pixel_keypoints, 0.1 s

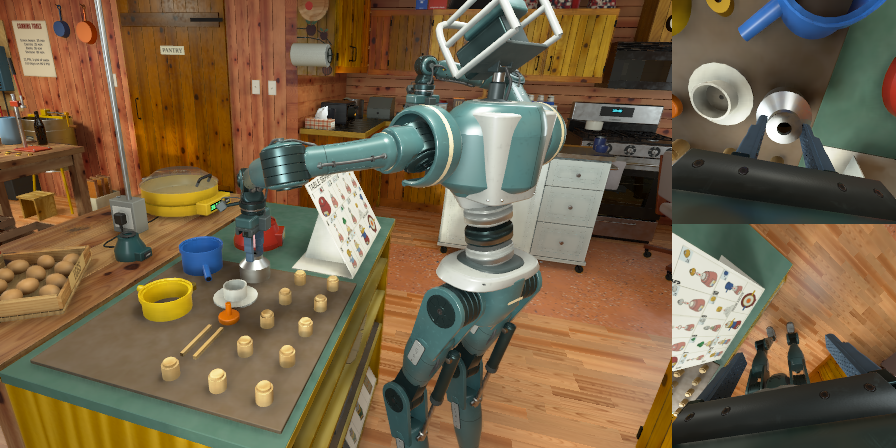R 282 -312 1369, -3 93 36, 83 -17 53, 110. L -224 81 1116, -3 93 36, 29 -33 90, 46. Base. Camera 566, 3 -93 -36

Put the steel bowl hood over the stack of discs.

R586306500 L416461496423518492413529500 B500500500
